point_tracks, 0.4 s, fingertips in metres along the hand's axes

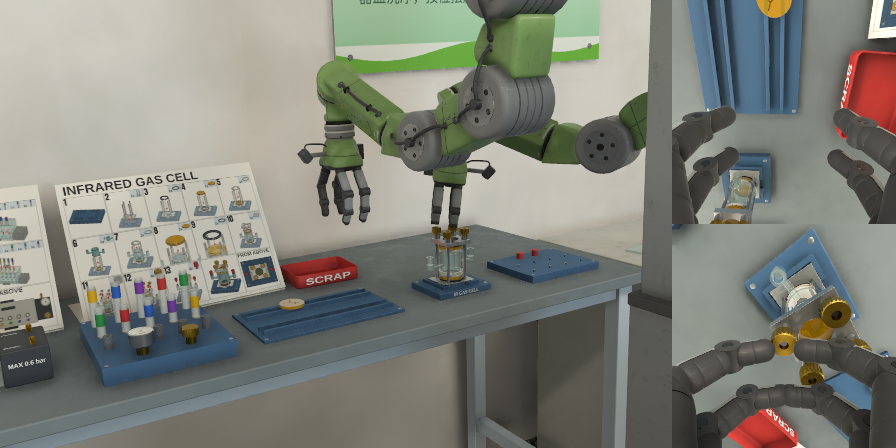R 224 3 1509, -9 97 24, -12 22 -97, 12, tips 19 -13 132, 18 15 131, -18 5 130, -18 -5 130. L 15 -23 1449, 5 97 22, -45 -17 88, 74, tips 19 45 146, 18 -45 147, -18 -45 146, -18 45 146. Base. Camera 467, -5 -98 -21
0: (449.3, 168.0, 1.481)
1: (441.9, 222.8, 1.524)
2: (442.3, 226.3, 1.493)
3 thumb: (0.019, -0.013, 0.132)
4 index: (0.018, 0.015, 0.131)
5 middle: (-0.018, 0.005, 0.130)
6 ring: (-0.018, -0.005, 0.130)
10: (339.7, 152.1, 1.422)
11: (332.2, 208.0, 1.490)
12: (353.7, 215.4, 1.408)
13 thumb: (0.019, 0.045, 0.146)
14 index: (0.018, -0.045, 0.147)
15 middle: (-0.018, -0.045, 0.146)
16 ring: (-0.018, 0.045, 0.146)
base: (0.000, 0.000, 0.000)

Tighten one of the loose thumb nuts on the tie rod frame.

0: (449.8, 169.3, 1.480)
1: (445.5, 224.1, 1.524)
2: (441.5, 226.1, 1.507)
3 thumb: (0.019, 0.007, 0.117)
4 index: (0.018, -0.013, 0.110)
5 middle: (-0.018, -0.020, 0.108)
6 ring: (-0.018, 0.021, 0.108)
10: (339.9, 152.0, 1.423)
11: (332.3, 207.9, 1.490)
12: (353.9, 215.3, 1.407)
16 ring: (-0.018, 0.046, 0.146)
